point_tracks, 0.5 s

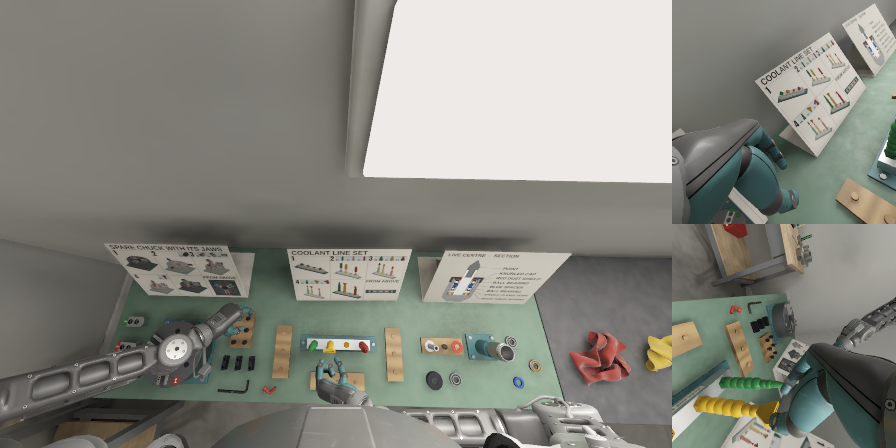R -20 415 671, -10 -34 93, -99 12 -6, 16, tips 15 25 125, 15 69 126, 6 43 74, -10 40 66. L -293 316 727, 18 45 87, -47 82 -33, 18, tips 15 -23 124, 15 -70 126, 6 -43 74, -10 -41 66. Base. Head 0 69. Camera 1817, 0 -36 -93
0: (331.7, 405.6, 0.559)
1: (334.3, 360.4, 0.672)
2: (322.3, 362.3, 0.670)
3: (0.015, 0.025, 0.125)
4: (0.015, 0.069, 0.126)
5: (0.006, 0.043, 0.074)
6: (-0.010, 0.040, 0.066)
10: (221.9, 317.0, 0.623)
11: (241.1, 325.9, 0.721)
12: (248.2, 314.6, 0.734)
13: (0.015, -0.023, 0.124)
14: (0.015, -0.070, 0.126)
15: (0.006, -0.043, 0.074)
16: (-0.010, -0.041, 0.066)
base: (0.000, 0.000, 0.000)
head: (-0.001, 1.199)

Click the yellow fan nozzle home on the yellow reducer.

0: (320.7, 389.6, 0.545)
1: (333.8, 359.7, 0.662)
2: (322.3, 355.5, 0.666)
6: (-0.010, 0.040, 0.065)
10: (221.8, 317.0, 0.623)
11: (241.0, 326.0, 0.721)
12: (248.1, 314.6, 0.734)
15: (0.007, -0.043, 0.074)
head: (-0.004, 1.197)
